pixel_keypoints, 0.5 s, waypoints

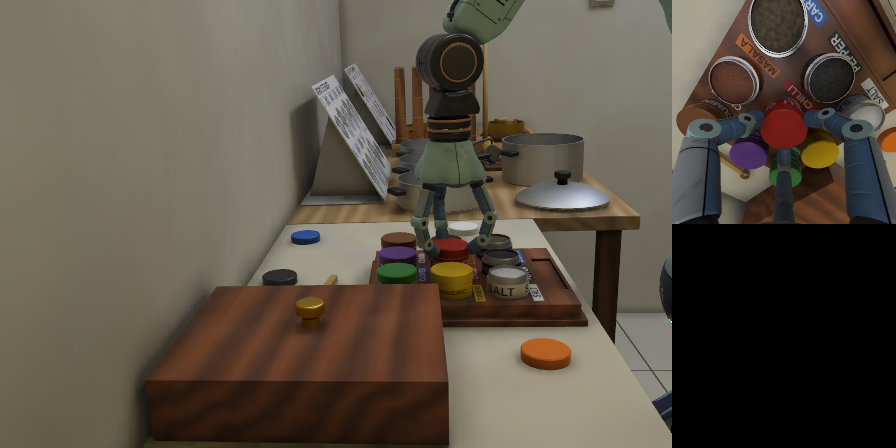R 161 28 947, 5 96 27, 12 26 -96, 48, tips 0 -33 145, 28 16 145, -26 15 145. Base. Camera 367, -6 -96 -27

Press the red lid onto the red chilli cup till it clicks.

R611415503606529500617549506t500499500i500501500m499500500 B499500500
